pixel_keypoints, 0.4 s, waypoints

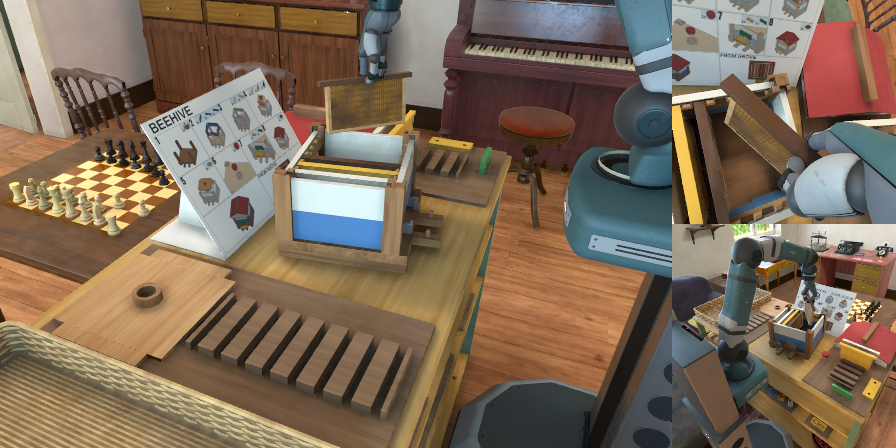R 87 -269 1002, 20 98 -6, -27 11 96, 0, tips 25 77 97, 22 119 118, 5 40 64. Base. Camera 611, 0 -85 -53

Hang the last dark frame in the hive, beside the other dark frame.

R531210483532298479531303480t500504495i500497502m500500499 B500500500
